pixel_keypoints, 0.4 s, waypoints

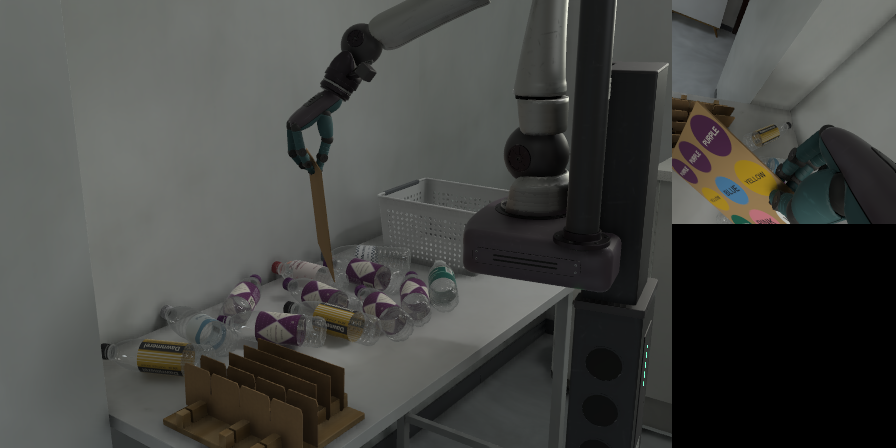R -41 -106 1454, 8 96 28, -96 15 -25, 0, tips 15 38 124, 21 52 125, 4 50 124, -12 48 122, -28 49 109. Base. Camera 1453, -2 -96 -29

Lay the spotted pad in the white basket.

R501300585512391577502392584t500508497i499494498m500498499r499499500l500500500
